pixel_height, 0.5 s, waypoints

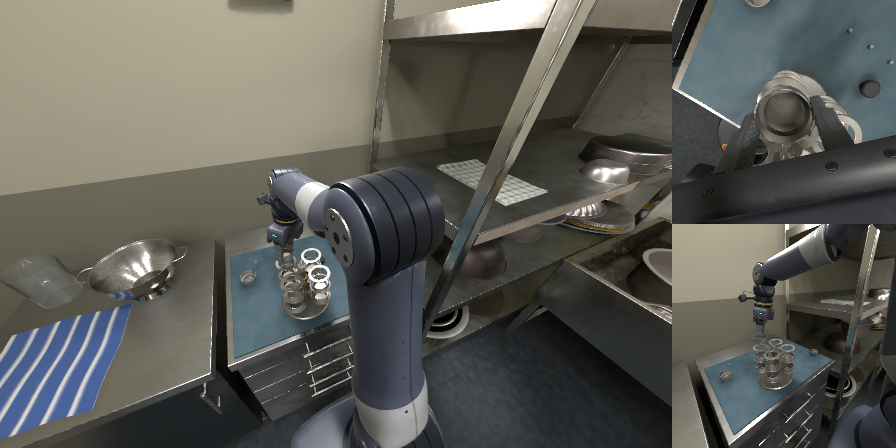R -149 459 471, -16 99 5, 30 0 95, 53. Base. Camera 671, 0 61 79, 100 0 0

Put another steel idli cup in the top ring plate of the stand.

R284252203499500500491 B500500500
